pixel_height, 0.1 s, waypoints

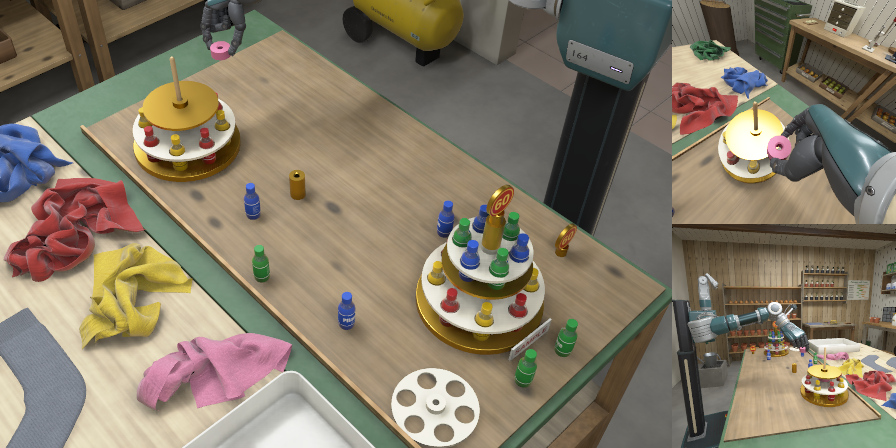R -233 955 1359, -17 91 -39, -91 1 42, 21, tips 15 21 124, 15 70 125, 7 45 62, -10 42 56, -22 41 51. Base. Camera 1193, 0 74 67, 100 0 0

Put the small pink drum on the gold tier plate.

R205040256500498501484t501512498i502489498m500500500r500499501l501499501 B500500500
